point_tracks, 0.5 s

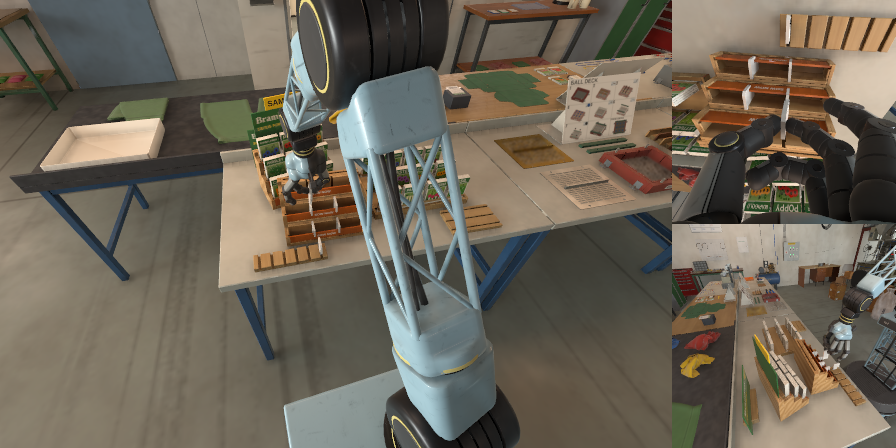R -83 -113 976, 1 49 87, -98 20 -9, 2, tips 0 -14 177, 30 60 178, 0 11 174, -30 -25 119. Base. Camera 858, 0 -68 -73
0: (305.2, 163.1, 0.871)
1: (312.3, 187.2, 0.977)
2: (305.6, 188.4, 0.975)
3: (0.000, -0.014, 0.177)
4: (0.030, 0.060, 0.178)
5: (0.000, 0.011, 0.174)
6: (-0.030, -0.025, 0.119)
base: (0.000, 0.000, 0.000)

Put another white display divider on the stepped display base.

0: (307.8, 139.2, 0.895)
1: (314.9, 165.0, 1.001)
2: (308.9, 166.1, 0.999)
3: (0.000, -0.010, 0.175)
5: (0.000, 0.005, 0.172)
6: (-0.030, -0.025, 0.120)
